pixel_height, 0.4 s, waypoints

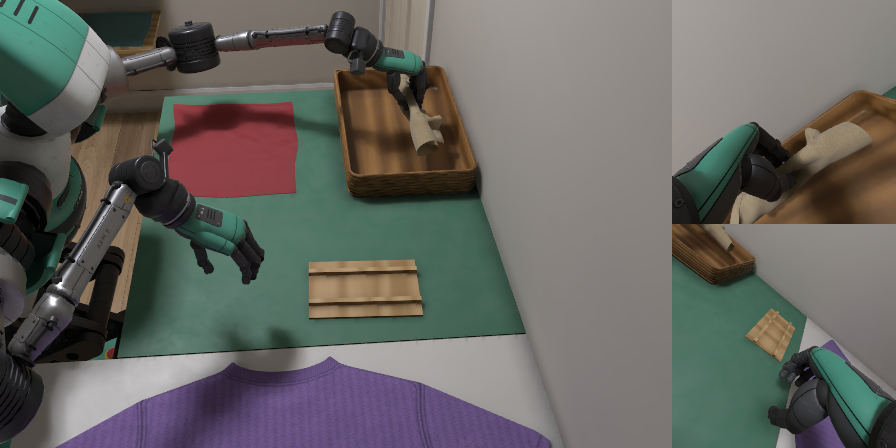R -173 824 802, 0 100 0, 100 0 4, 44, tips 15 17 124, 21 76 126, 4 76 126, -13 77 121, -27 78 109. L 161 844 1295, 28 96 1, -96 28 -7, 5, tips 15 -30 125, 22 -53 126, 3 -48 126, -13 -48 122, -28 -49 109. Base. Camera 937, 0 68 74, 100 0 0

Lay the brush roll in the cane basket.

R226265112501500500499t500500500i500500500m500500500r500500500l500500500 L428118051500500499496t502482495i499510496m501505497r500500499l500500500 B500500500
